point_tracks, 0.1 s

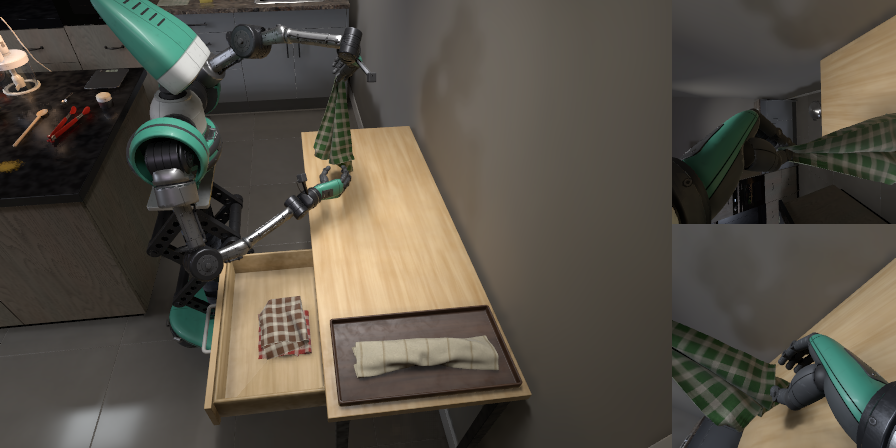R -1 -190 1399, 11 -70 71, 99 8 -7, 35, tips 15 22 124, 21 72 125, 4 72 125, -13 72 122, -28 74 109. L 13 -470 1299, -50 30 81, -60 55 -58, 0, tips 16 -42 124, 25 -50 126, 4 -48 126, -12 -46 122, -28 -49 109. Base. Camera 1863, 0 -71 -70
0: (330.7, 190.3, 1.314)
1: (326.8, 167.7, 1.401)
2: (342.5, 168.8, 1.397)
3: (0.015, 0.022, 0.124)
4: (0.021, 0.072, 0.125)
5: (0.004, 0.072, 0.125)
6: (-0.013, 0.072, 0.122)
7: (-0.028, 0.074, 0.109)
10: (359.7, 53.3, 1.202)
11: (337.2, 78.3, 1.293)
12: (340.9, 76.2, 1.305)
13: (0.016, -0.042, 0.124)
14: (0.025, -0.050, 0.126)
15: (0.004, -0.048, 0.126)
16: (-0.012, -0.046, 0.122)
17: (-0.028, -0.049, 0.109)
base: (0.000, 0.000, 0.000)

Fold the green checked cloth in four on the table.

0: (330.7, 190.3, 1.314)
1: (326.7, 167.7, 1.401)
2: (342.5, 168.8, 1.397)
3: (0.014, 0.021, 0.124)
4: (0.021, 0.071, 0.125)
7: (-0.028, 0.075, 0.109)
13: (0.018, -0.068, 0.112)
14: (0.020, -0.036, 0.120)
15: (0.005, -0.040, 0.121)
